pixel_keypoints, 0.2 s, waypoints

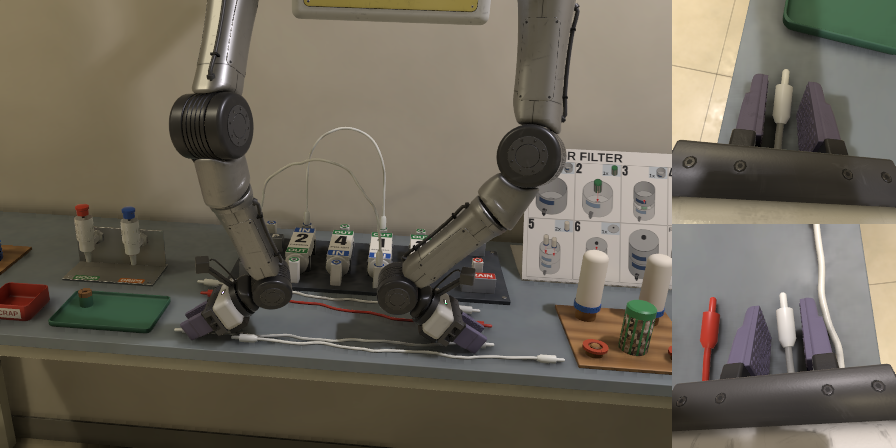R 254 207 1260, 83 53 17, -5 38 -92, 28. L -265 186 1278, -85 46 23, 5 -38 92, 28. Base. Camera 678, 2 -92 -38

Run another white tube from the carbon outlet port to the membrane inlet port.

R584617500635662490637671510 L411605500359644490357651510 B500500500
